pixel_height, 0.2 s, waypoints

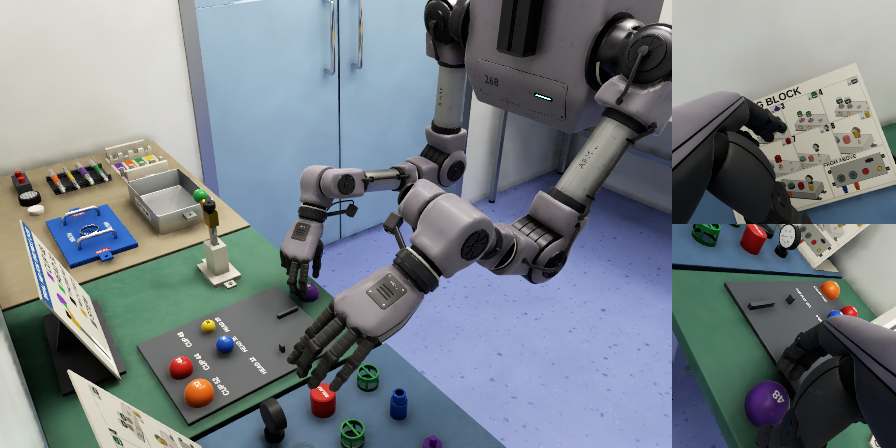R -71 780 1065, 0 100 0, -41 0 -91, 57, tips 15 12 124, 24 84 126, 5 84 126, -11 40 66, -27 38 59. L -11 533 578, -40 92 2, 68 28 67, 96, tips 15 12 123, 26 -105 124, 5 -106 125, -16 -106 122, -40 -102 103. Base. Camera 819, -1 51 86, 100 1 0

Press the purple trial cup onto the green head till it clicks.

R308285026500500500474t501523496i499489499m500488497r500500498l500500498 L332349285
